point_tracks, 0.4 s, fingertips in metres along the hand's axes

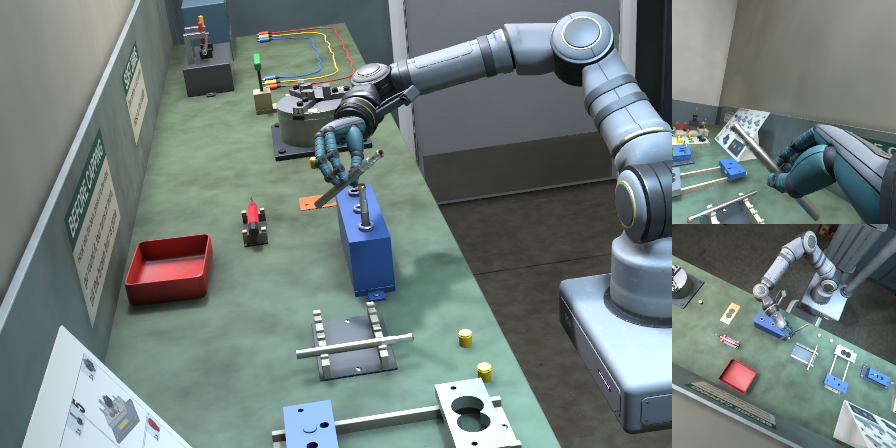R 14 -63 1291, 16 88 -44, -79 -15 -60, 7, tips 13 29 104, 17 48 105, 3 48 105. Base. Camera 685, -11 -90 -42
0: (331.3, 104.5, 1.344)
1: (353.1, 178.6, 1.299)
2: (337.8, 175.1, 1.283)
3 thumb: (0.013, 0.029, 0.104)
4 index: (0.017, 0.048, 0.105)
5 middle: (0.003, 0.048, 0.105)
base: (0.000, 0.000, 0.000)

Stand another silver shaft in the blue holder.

0: (360.5, 88.9, 1.423)
1: (354.9, 136.5, 1.333)
2: (341.3, 133.0, 1.333)
3 thumb: (0.014, 0.040, 0.100)
4 index: (0.017, 0.042, 0.103)
5 middle: (0.004, 0.044, 0.103)
